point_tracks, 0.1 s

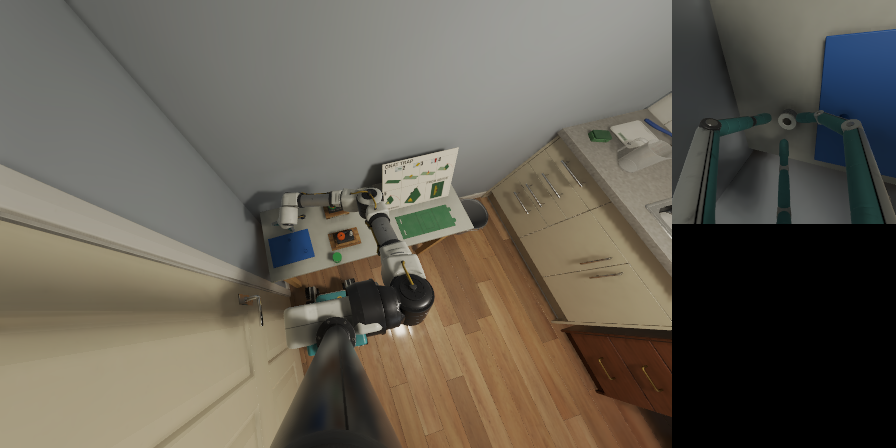R -287 -4 1241, -28 10 95, -29 94 -18, 44, tips 0 -29 199, 25 14 200, -24 14 199. Camera 1211, 0 -36 -93
0: (284.8, 220.0, 1.127)
1: (285.2, 216.9, 1.247)
2: (281.3, 227.7, 1.235)
3: (0.000, -0.029, 0.199)
4: (0.025, 0.014, 0.200)
5: (-0.024, 0.014, 0.199)

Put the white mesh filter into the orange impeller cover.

0: (283.1, 219.9, 1.137)
1: (283.6, 217.2, 1.258)
2: (280.5, 228.2, 1.246)
4: (0.024, 0.014, 0.200)
5: (-0.024, 0.015, 0.200)
